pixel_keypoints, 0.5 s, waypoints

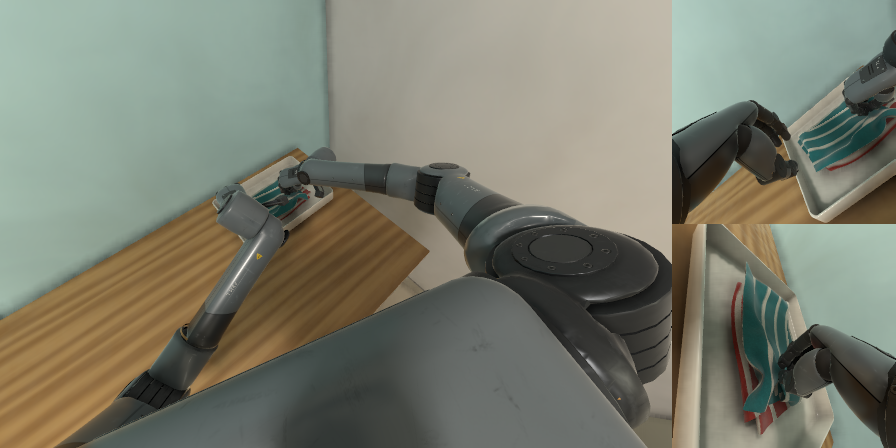R -166 -124 839, -10 25 96, -99 -3 -10, 0, tips 16 47 120, 24 56 124, 6 51 122, -13 52 121. L -256 -40 629, -15 35 92, 59 78 -20, 32, tips 17 -23 123, 26 -71 125, 6 -71 124, -15 -71 121. Base. Head -22 58. Camera 1487, 0 -53 -85

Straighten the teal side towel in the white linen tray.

Rt502496502i500497500m500501502r500499500 L397445500412486501405469499t500500500i500500500m500500500r500500500 B500500500 E501500
